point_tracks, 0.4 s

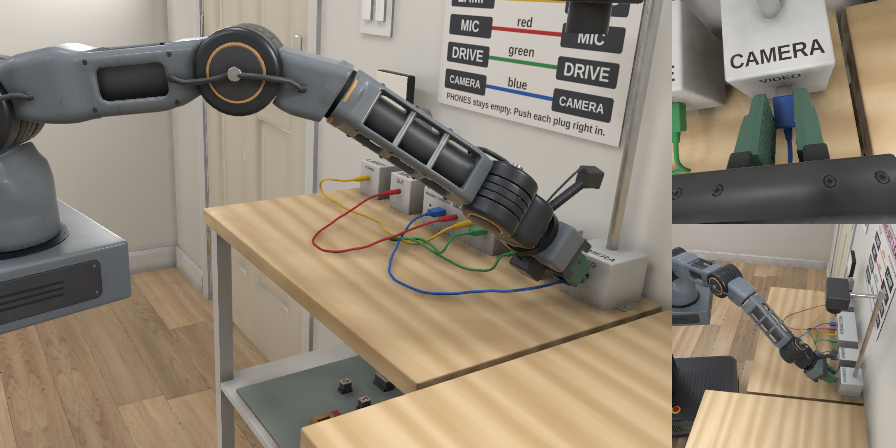R 319 59 928, 65 48 59, 51 31 -81, 19. Base. Camera 1207, 3 -94 -33
0: (525.8, 224.7, 0.857)
1: (557.5, 261.5, 0.944)
2: (579.8, 271.7, 0.913)
base: (0.000, 0.000, 0.000)

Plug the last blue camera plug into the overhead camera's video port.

0: (526.3, 226.4, 0.858)
1: (563.3, 265.3, 0.937)
2: (574.8, 270.5, 0.921)
base: (0.001, 0.000, 0.001)
